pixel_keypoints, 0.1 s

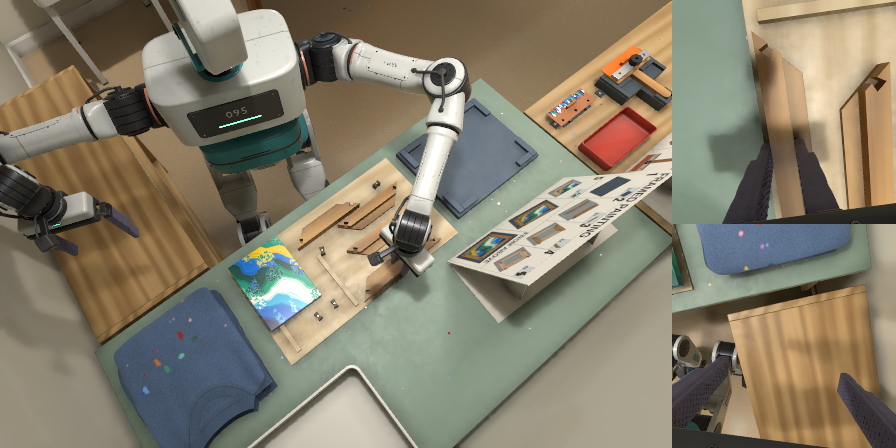R -523 37 900, 5 37 93, -96 29 -6, 128. L 165 105 1023, 6 37 93, -62 -71 33, 25. Base. Camera 1027, -5 -37 -93

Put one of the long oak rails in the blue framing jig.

R232492500 L569536488561553485566563493 B500500500
